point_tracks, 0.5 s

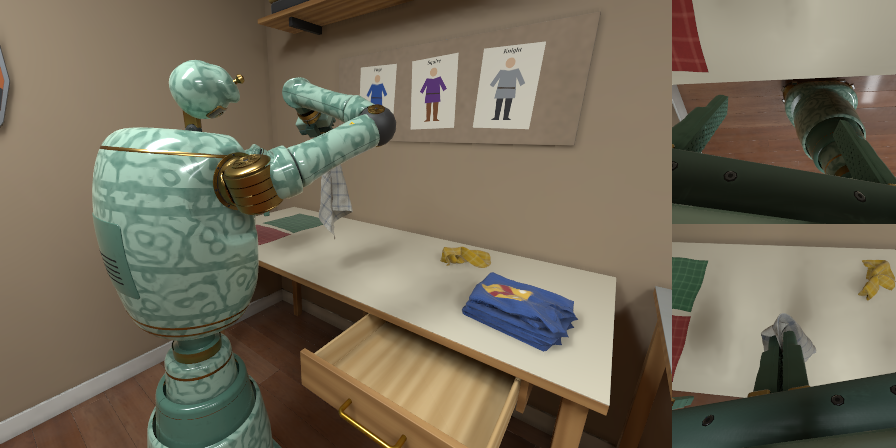R -26 -264 1064, 39 51 77, 89 1 -45, 2. L -297 -55 1267, 2 96 27, 56 22 -80, 108. Base. Camera 1320, -1 -96 -29
0: (311.1, 115.7, 0.972)
1: (324.3, 143.7, 1.069)
2: (330.1, 143.1, 1.059)
10: (257.3, 178.8, 1.234)
11: (266.1, 212.2, 1.216)
12: (254.2, 206.3, 1.318)
base: (0.000, 0.000, 0.000)

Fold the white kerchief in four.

0: (311.0, 115.7, 0.972)
1: (324.0, 143.8, 1.070)
2: (330.2, 143.0, 1.059)
10: (257.3, 178.9, 1.235)
11: (266.1, 212.2, 1.216)
12: (254.2, 206.4, 1.319)
base: (0.060, 0.031, 0.001)
